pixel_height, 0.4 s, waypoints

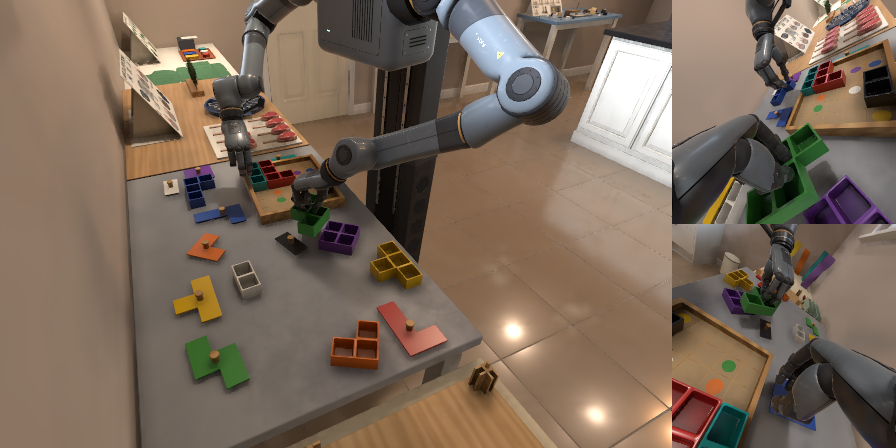R -261 556 996, 0 100 -3, 24 -3 -97, 15, tips 17 31 123, 25 63 125, 6 63 125, -13 40 66. L -66 569 814, -8 100 3, 91 9 -40, 0, tips 16 -38 123, 24 -54 125, 6 -54 124, -13 -42 57. Base. Camera 674, 0 61 80, 100 0 0

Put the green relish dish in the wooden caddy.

R215171119502509500501t500500500i500501500m500500500r500500500 L291188105501554500500t506468484i498519491m500515491r500501500 B500500500
